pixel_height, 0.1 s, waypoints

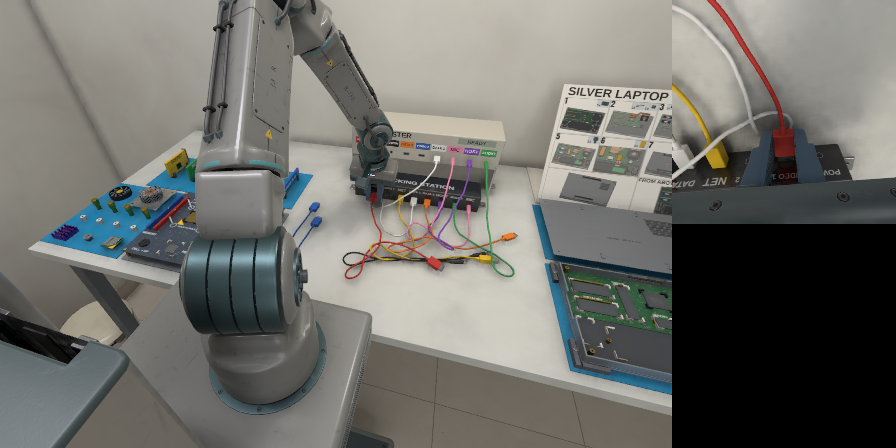R 88 523 736, 7 97 25, -96 -1 29, 19. Base. Camera 550, -2 64 77, 100 3 0

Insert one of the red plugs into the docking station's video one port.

R373194027500500500481 B500500500
